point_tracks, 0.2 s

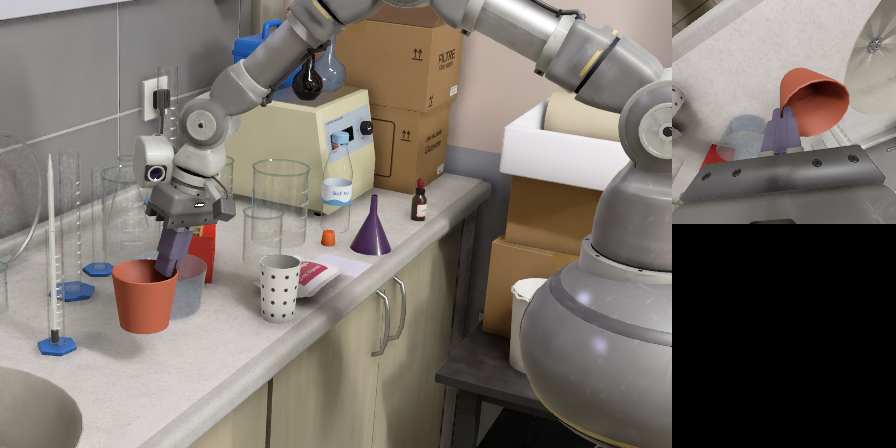R -238 58 1494, -31 89 34, -63 7 -77, 2. Camera 695, 6 -94 -33
0: (189.2, 187.8, 1.454)
1: (172.8, 263.2, 1.503)
2: (161.1, 264.7, 1.486)

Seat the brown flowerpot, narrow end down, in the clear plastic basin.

0: (193.4, 155.9, 1.484)
1: (176.6, 231.0, 1.532)
2: (166.2, 232.0, 1.517)
